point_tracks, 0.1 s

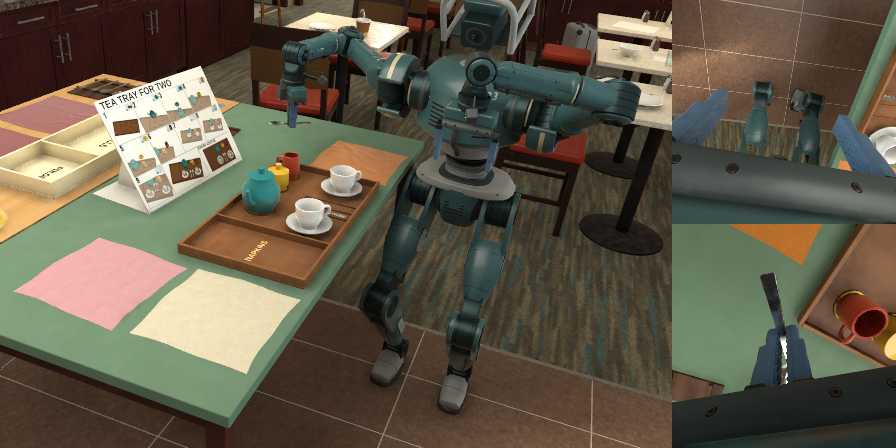R -133 -304 1887, -8 87 49, 37 48 -79, 7. L 285 -145 1420, -8 87 49, -90 -28 34, 110. Base. Camera 810, 8 -87 -49
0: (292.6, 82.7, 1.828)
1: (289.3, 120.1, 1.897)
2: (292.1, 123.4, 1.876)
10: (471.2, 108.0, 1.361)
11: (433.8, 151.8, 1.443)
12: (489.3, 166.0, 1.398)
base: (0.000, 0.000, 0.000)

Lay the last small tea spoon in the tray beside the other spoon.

0: (300.3, 86.6, 1.798)
1: (297.6, 124.7, 1.867)
2: (299.2, 127.8, 1.846)
10: (471.2, 108.0, 1.361)
11: (433.8, 151.8, 1.443)
12: (489.4, 166.0, 1.398)
